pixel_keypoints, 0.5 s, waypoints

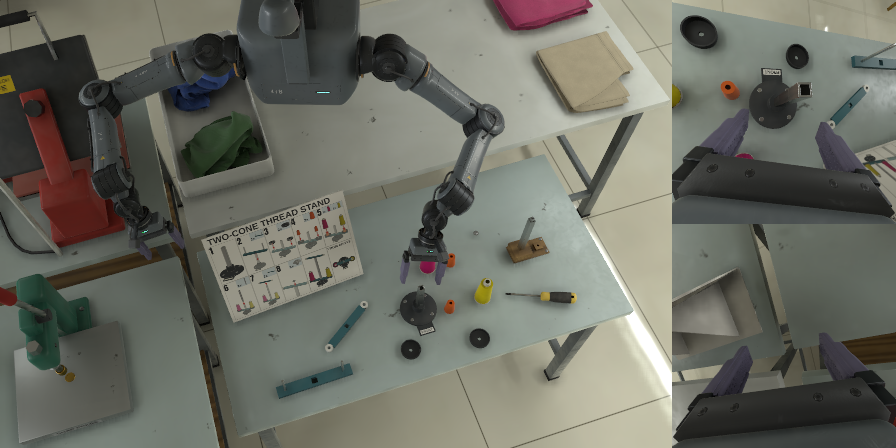R -498 71 1982, 31 63 71, -94 32 13, 94. L 243 156 1961, -13 86 49, -98 -5 -18, 94. Base. Camera 1899, -4 -50 -86

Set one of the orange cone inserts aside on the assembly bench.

R308496500 L598524505580577506603578500 B500500500
